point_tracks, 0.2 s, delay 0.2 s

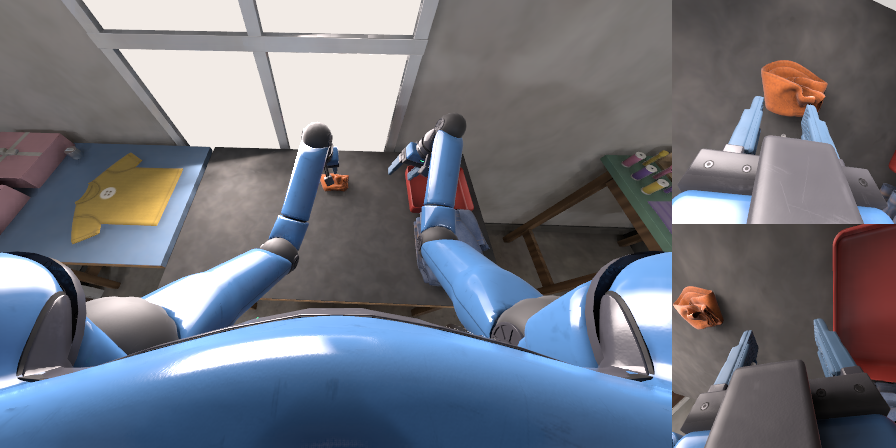R 232 -182 799, -34 34 88, 94 19 29, 70. L -33 -192 796, 7 13 99, 100 -8 -6, 48. Base. Head 0 62. Camera 722, 0 -47 -88
0: (423.1, 151.0, 0.693)
1: (389.2, 168.6, 0.786)
2: (410.7, 175.0, 0.812)
10: (321.4, 154.3, 0.678)
11: (335.3, 168.2, 0.794)
12: (316.2, 170.0, 0.798)
base: (0.000, 0.000, 0.000)
head: (-0.001, 1.082)

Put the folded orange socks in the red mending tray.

10: (297.2, 154.8, 0.672)
11: (316.7, 169.0, 0.787)
12: (295.7, 171.1, 0.793)
base: (0.000, 0.000, -0.001)
